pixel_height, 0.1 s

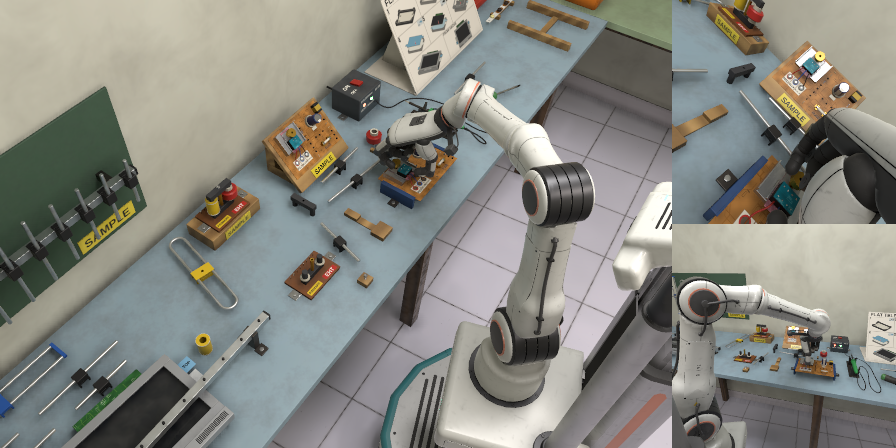R 183 1194 1140, 0 100 0, -93 0 36, 30, tips 23 30 156, 23 101 158, 8 62 105, -14 57 94, -30 55 85. Base. Camera 1257, 0 78 63, 100 -1 0

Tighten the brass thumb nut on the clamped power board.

R402164062499468501501t500501500i499501500m500500499r500500500l500500500 B500500500
